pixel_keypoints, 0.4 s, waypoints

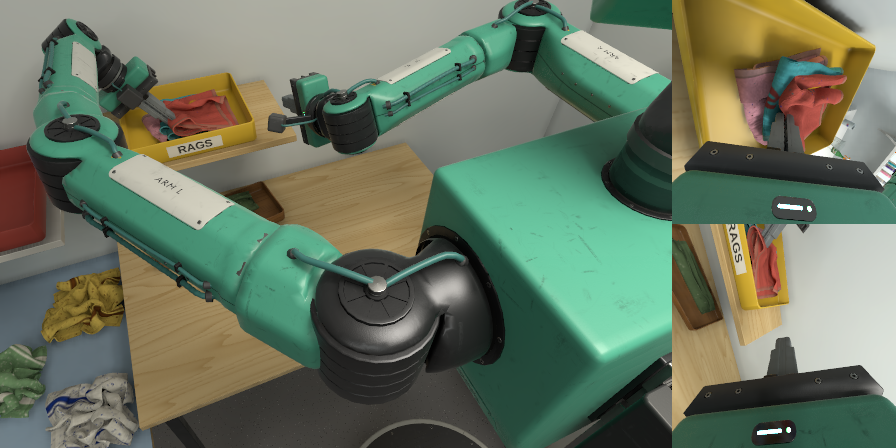R -85 -226 818, -51 -37 77, -17 -84 -52, 0. L -357 -227 935, 51 40 76, 77 -61 -19, 2. Base. Camera 921, 1 -67 -74

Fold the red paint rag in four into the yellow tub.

L282284499339327497324349502 B500500500
